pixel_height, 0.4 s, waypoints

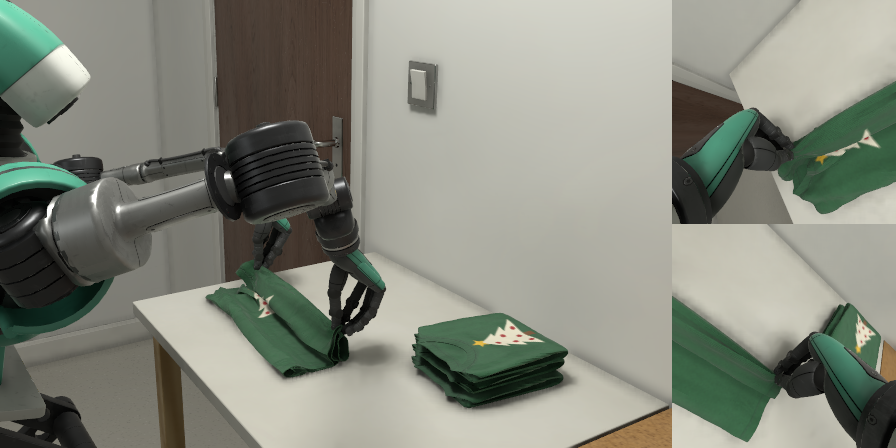R 12 532 1144, -28 95 -16, 81 32 48, 0, tips 15 40 124, 22 51 126, 4 51 125, -13 47 122, -28 49 109. L -141 534 1418, -28 95 -17, -82 -32 -48, 0, tips 14 -40 125, 22 -51 126, 2 -50 125, -13 -47 122, -28 -49 109. Base. Camera 593, 0 30 95, 100 -1 0

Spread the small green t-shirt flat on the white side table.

R350331042500500500500t505534482i497479490m501490494r500500500l500501500 L271270039500500500501t505461479i496523489m502510494r500500500l500499500 B500500500
